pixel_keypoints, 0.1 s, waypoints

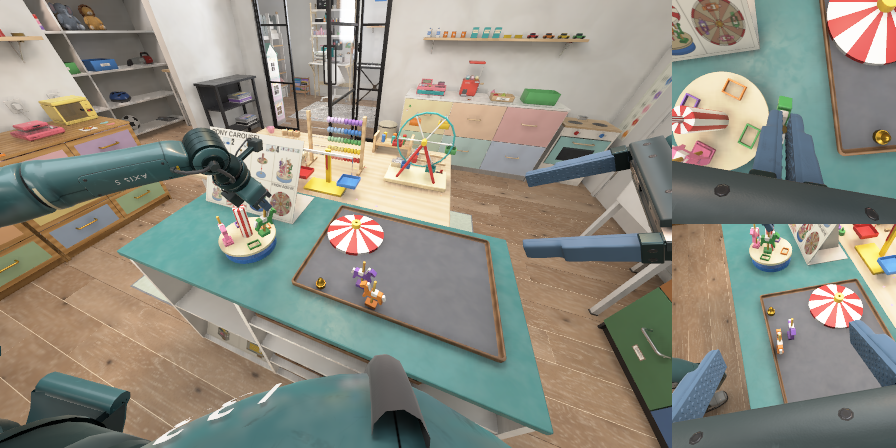R 239 -18 264, -65 12 75, 46 -72 52, 110. L -183 -50 576, 18 36 92, 76 54 -36, 5. Base. Camera 558, 0 -75 -66

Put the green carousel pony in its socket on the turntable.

R883437500 L390444553421483540419476537 B500500500
